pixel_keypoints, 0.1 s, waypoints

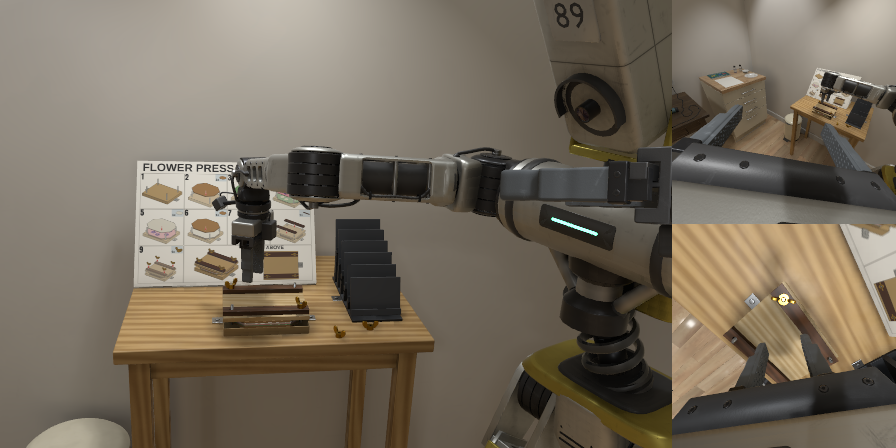R -171 99 1277, -5 96 29, 26 -27 93, 46. L 165 -26 469, -75 -4 66, 66 1 75, 110. Base. Camera 576, 5 -95 -29

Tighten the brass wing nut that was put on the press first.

R406483509403574509407557510 L881450499 B500500500
